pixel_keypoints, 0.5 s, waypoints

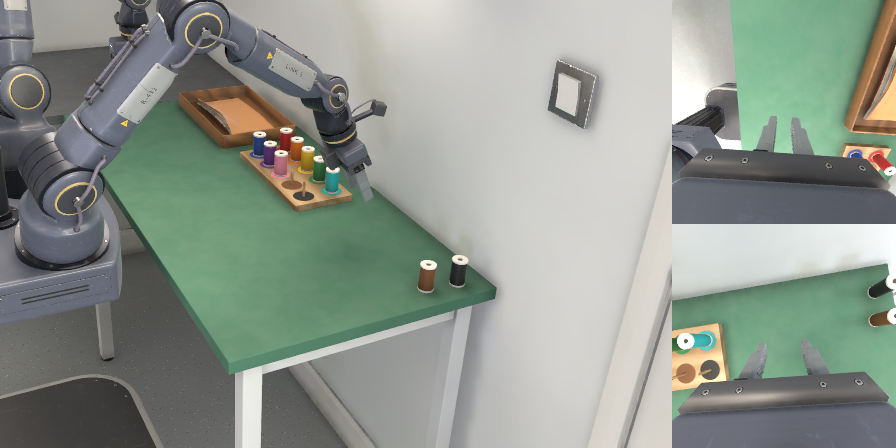R 47 -71 1636, 31 74 60, 41 47 -78, 48. L -457 -313 1935, -6 88 48, 88 -18 44, 20. Base. Camera 1617, 6 -87 -48

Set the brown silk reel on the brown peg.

R566448422583514420591543414 L300221500 B500500500
